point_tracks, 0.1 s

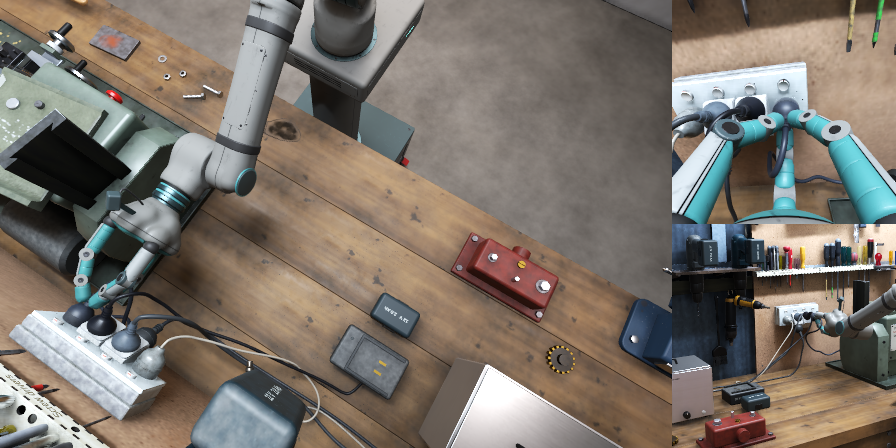R -388 116 613, -51 83 -25, -70 -22 68, 5, tips 0 -10 179, 13 8 183, -10 7 180. Camera 867, 0 -27 -96
0: (143.3, 233.0, 0.642)
1: (98.7, 297.2, 0.604)
2: (94.6, 291.7, 0.621)
3: (0.000, -0.010, 0.179)
4: (0.013, 0.008, 0.183)
5: (-0.010, 0.007, 0.180)

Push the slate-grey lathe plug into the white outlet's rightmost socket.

0: (140.5, 236.9, 0.640)
1: (95.4, 301.1, 0.604)
2: (92.2, 296.6, 0.618)
3: (0.000, -0.009, 0.179)
4: (0.009, 0.004, 0.179)
5: (-0.005, 0.000, 0.176)
